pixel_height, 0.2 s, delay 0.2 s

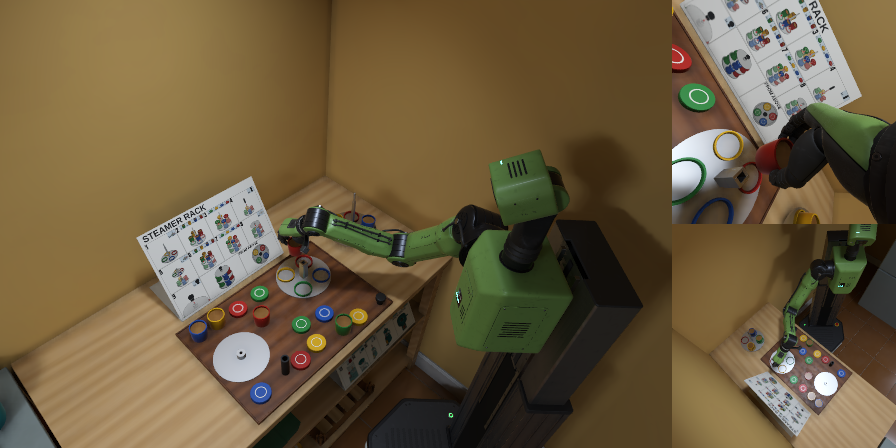R -85 1120 1085, 15 94 30, -89 0 45, 45, tips 15 15 124, 24 75 125, 6 76 125, -10 42 56. Base. Camera 1259, 3 69 73, 100 -4 0

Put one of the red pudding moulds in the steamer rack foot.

R304227142501534500485t501522496i499489498m500490497r500499501 B500500500
